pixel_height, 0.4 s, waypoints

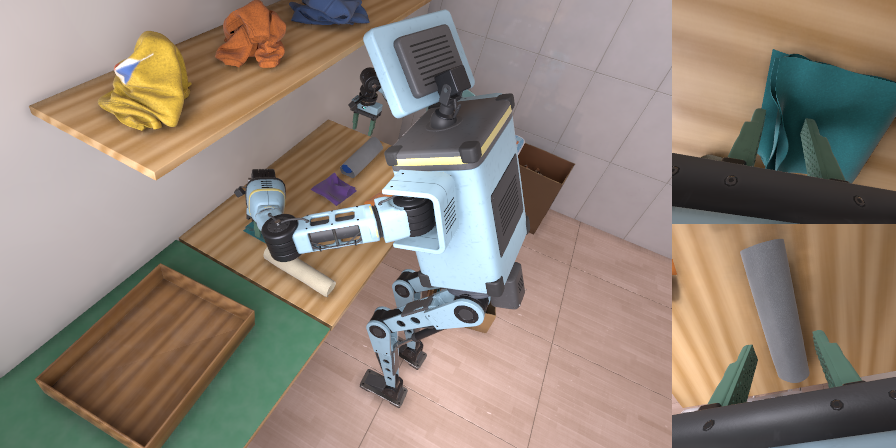R 207 986 1560, 0 100 0, -86 0 51, 59. L -135 1125 1105, -2 100 -5, 52 5 85, 38. Base. Camera 1149, 7 69 72, 99 -10 0

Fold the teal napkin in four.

R362128163 L252237026 B500500500
